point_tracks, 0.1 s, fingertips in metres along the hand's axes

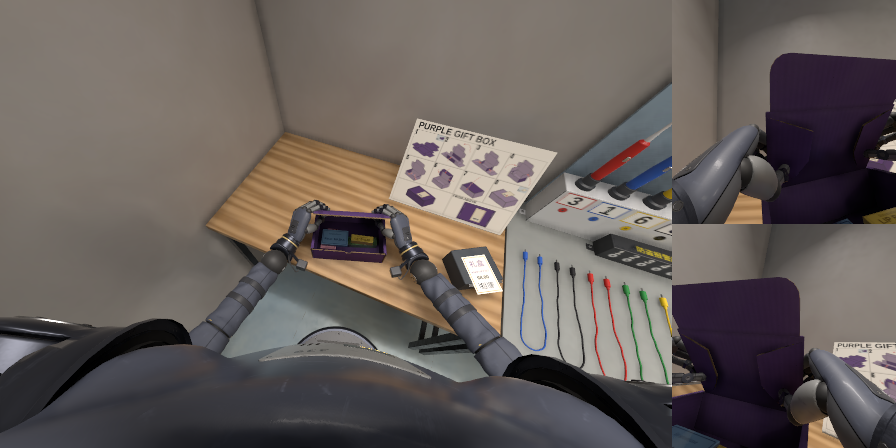R 125 -21 726, -62 -32 71, 10 -94 -33, 0, tips 13 47 118, 17 62 124, 3 61 124, -12 60 121, -28 61 109. L -33 -32 732, 70 -25 67, 2 94 33, 0, tips 13 -48 118, 20 -62 125, 5 -61 124, -12 -61 121, -27 -60 109. Base. Head 5 59. Camera 724, 0 -52 -86
0: (404.7, 229.1, 0.640)
1: (373.0, 219.3, 0.729)
2: (374.0, 213.5, 0.722)
3 thumb: (0.013, 0.047, 0.118)
4 index: (0.017, 0.062, 0.124)
5 middle: (0.003, 0.061, 0.124)
6 ring: (-0.012, 0.060, 0.121)
7 little: (-0.028, 0.061, 0.109)
10: (294.5, 222.2, 0.652)
11: (324.9, 216.1, 0.735)
12: (324.7, 210.3, 0.729)
13 thumb: (0.013, -0.048, 0.118)
14 index: (0.020, -0.062, 0.125)
15 middle: (0.005, -0.061, 0.124)
16 ring: (-0.012, -0.061, 0.121)
17 little: (-0.027, -0.060, 0.109)
base: (0.000, 0.000, 0.000)
head: (0.087, 1.027)

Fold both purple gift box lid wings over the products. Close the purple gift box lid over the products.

0: (401.6, 229.4, 0.642)
1: (370.1, 219.7, 0.731)
2: (371.1, 213.9, 0.724)
3 thumb: (0.020, 0.071, 0.104)
4 index: (0.020, 0.042, 0.116)
5 middle: (0.005, 0.052, 0.120)
6 ring: (-0.012, 0.056, 0.120)
7 little: (-0.028, 0.060, 0.109)
10: (297.5, 223.0, 0.653)
11: (327.6, 217.0, 0.736)
12: (327.5, 211.1, 0.730)
13 thumb: (0.020, -0.070, 0.105)
14 index: (0.020, -0.041, 0.116)
15 middle: (0.005, -0.053, 0.120)
16 ring: (-0.012, -0.056, 0.119)
17 little: (-0.028, -0.061, 0.109)
